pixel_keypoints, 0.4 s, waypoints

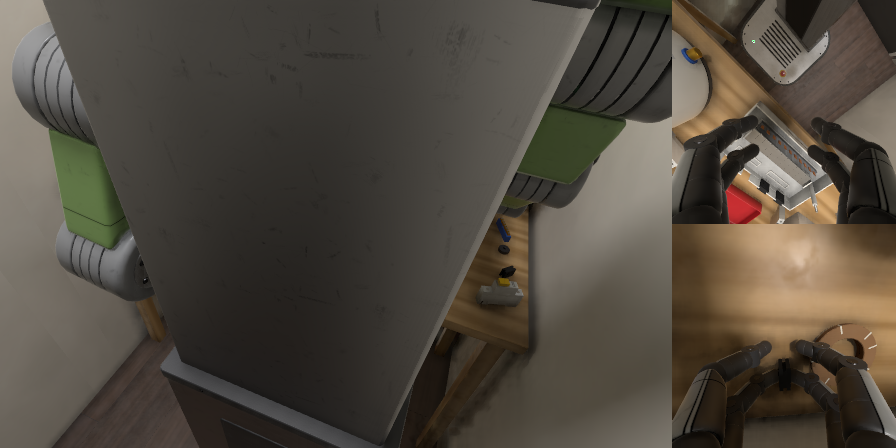R 315 -63 1050, -20 69 70, -94 -33 7, 25, tips 19 -21 146, 18 20 147, -18 12 145, -18 -12 145. L -130 -16 771, -8 73 68, -91 23 -35, 58, tips 18 37 146, 18 -37 147, -18 -37 146, -18 37 147. Base. Camera 1442, 8 -73 -68

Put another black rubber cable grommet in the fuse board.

R636408481626467483607458482t500500500i500500500m500484492r500518491 L432412500414493499453479502t500500500i500500500m500500500r500500500 B500500500
